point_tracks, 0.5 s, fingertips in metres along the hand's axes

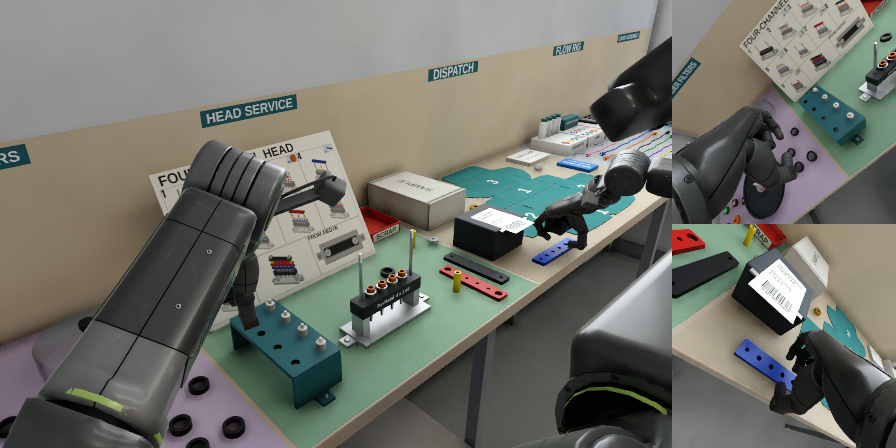R 497 47 1077, 10 88 47, -64 -30 70, 23, tips 16 20 106, 16 73 108, 6 44 74, -10 40 65, -21 39 59. L -116 108 574, 4 90 43, 50 35 -79, 12, tips 18 -28 107, 17 -66 108, 7 -43 74, -10 -40 66, -22 -39 59. Base. Camera 1390, -4 -90 -43
0: (564.1, 195.4, 1.021)
1: (567.2, 247.2, 1.062)
2: (548.4, 240.7, 1.093)
3 thumb: (0.016, 0.020, 0.106)
4 index: (0.016, 0.073, 0.108)
5 middle: (0.006, 0.044, 0.074)
6 ring: (-0.010, 0.040, 0.065)
7 little: (-0.021, 0.039, 0.059)
10: (223.6, 223.1, 0.522)
11: (242.4, 321.0, 0.561)
12: (233.1, 307.5, 0.586)
13 thumb: (0.018, -0.028, 0.107)
14 index: (0.017, -0.066, 0.108)
15 middle: (0.007, -0.043, 0.074)
16 ring: (-0.010, -0.040, 0.066)
17 little: (-0.022, -0.039, 0.059)
base: (0.000, 0.000, 0.000)

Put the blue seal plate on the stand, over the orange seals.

0: (562.0, 200.8, 1.029)
1: (565.0, 252.1, 1.069)
2: (546.7, 245.5, 1.100)
6 ring: (-0.010, 0.040, 0.066)
10: (223.7, 223.2, 0.522)
11: (242.4, 321.0, 0.561)
12: (233.2, 307.6, 0.586)
13 thumb: (0.018, -0.028, 0.106)
15 middle: (0.007, -0.044, 0.073)
16 ring: (-0.010, -0.040, 0.065)
